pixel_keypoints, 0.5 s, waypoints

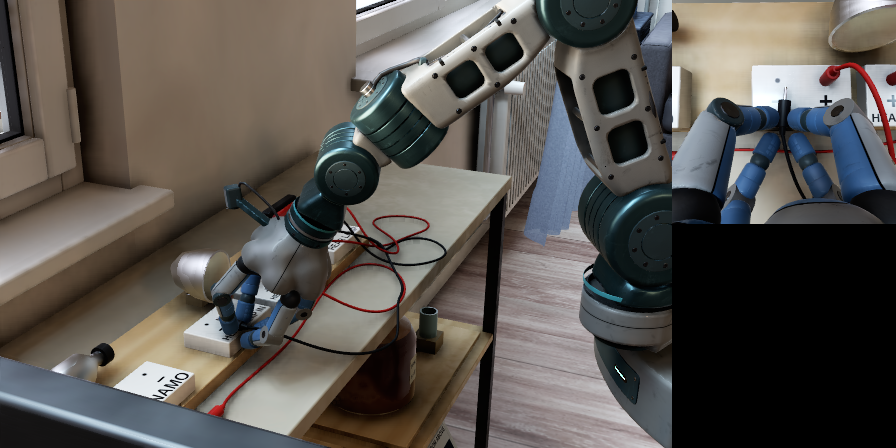R -107 122 1111, -46 72 52, 85 19 49, 21, tips 0 -20 158, 18 0 157, 0 20 158, -19 0 157. Base. Camera 576, 0 -93 -37

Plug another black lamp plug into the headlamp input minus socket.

R477588500401651502424663503t500501500i501500500m500500500r500500500 B500500500
